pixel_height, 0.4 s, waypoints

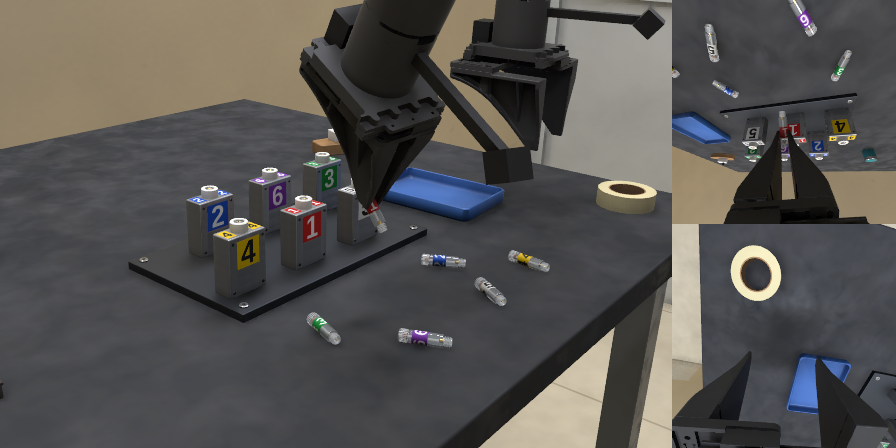R 235 216 845, -2 100 1, -55 0 -83, 75. L 32 203 593, -28 84 46, -77 9 -64, 9. Camera 295, 1 36 93, 100 -2 0

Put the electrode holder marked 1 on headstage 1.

R545131079 L334166104535512532491
